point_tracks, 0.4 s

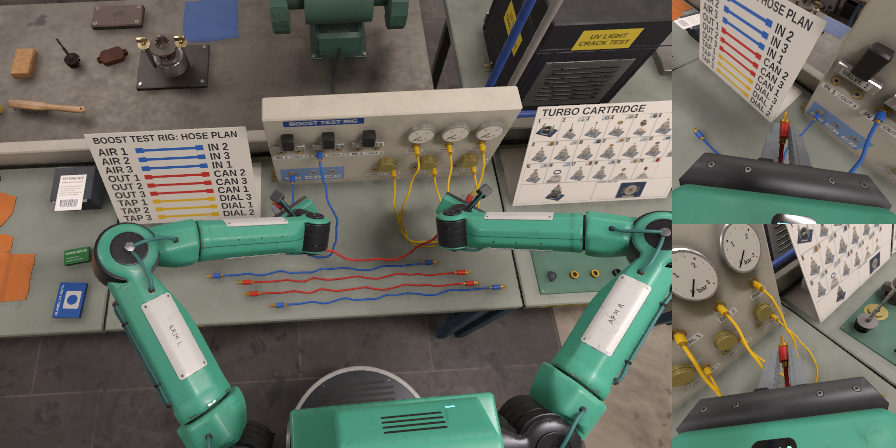R 340 -59 1166, 40 -34 85, 85 50 -20, 14. L -145 -42 1149, -46 -30 84, 80 -56 23, 13. Base. Camera 1270, 0 -37 -93
0: (459.1, 215.3, 1.064)
1: (460.9, 196.8, 1.169)
2: (472.6, 203.1, 1.163)
10: (296.3, 220.4, 1.048)
11: (283.6, 202.8, 1.153)
12: (272.7, 210.0, 1.145)
base: (0.000, 0.000, 0.000)

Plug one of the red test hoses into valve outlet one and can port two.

0: (452.8, 215.6, 1.067)
1: (446.8, 195.4, 1.174)
2: (454.6, 197.2, 1.172)
10: (292.2, 219.0, 1.032)
11: (287.7, 199.0, 1.139)
12: (280.2, 201.5, 1.136)
